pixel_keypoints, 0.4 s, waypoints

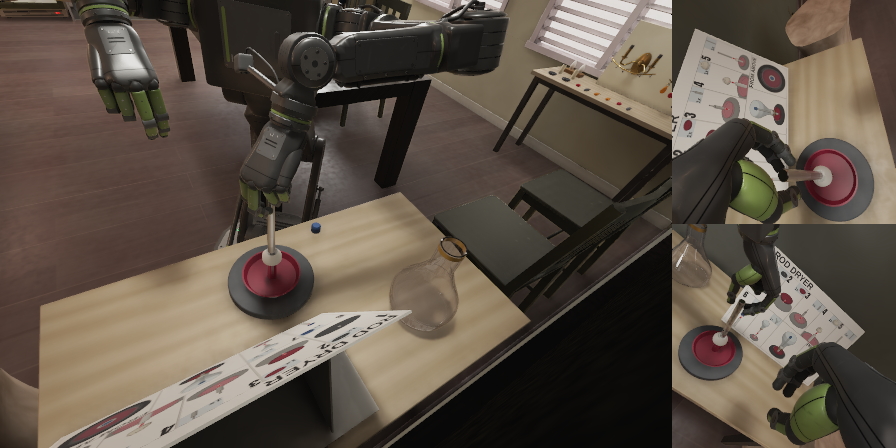R -297 -161 510, -14 69 71, 54 66 -52, 19, tips 15 30 124, 24 64 125, 6 64 125, -10 40 66, -21 39 59. L -111 -43 534, -3 55 84, 52 -71 48, 22, tips 15 -28 124, 24 -64 125, 6 -65 125, -10 -41 57, -22 -40 52. Base. Camera 1379, 13 -69 -71

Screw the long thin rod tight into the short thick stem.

R294231500314341502321361497t500500500i500500500m500499500r500500500l501500500 L437386503433445502438478499t500499500i500497500m500498500r500501505l501501505 B500500500
